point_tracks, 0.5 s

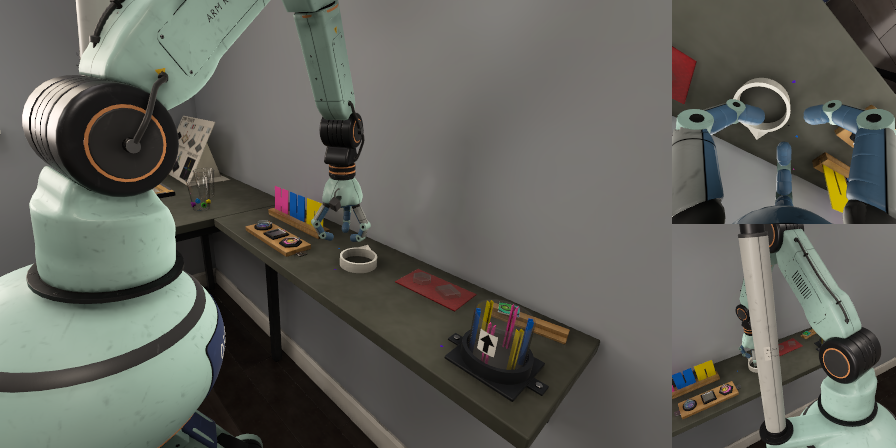R 17 32 836, 2 92 38, -75 -24 61, 47, tips 0 -32 132, 28 16 133, -27 16 133. Base. Camera 410, 1 -93 -36
0: (341.5, 188.3, 0.790)
1: (353.2, 240.2, 0.815)
2: (331.6, 232.8, 0.856)
3: (0.000, -0.032, 0.132)
4: (0.028, 0.016, 0.133)
5: (-0.027, 0.016, 0.133)
base: (0.000, 0.000, 0.000)

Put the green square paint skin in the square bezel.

0: (402.2, 200.7, 0.709)
1: (414.1, 257.1, 0.737)
2: (384.6, 250.1, 0.770)
5: (-0.028, 0.016, 0.132)
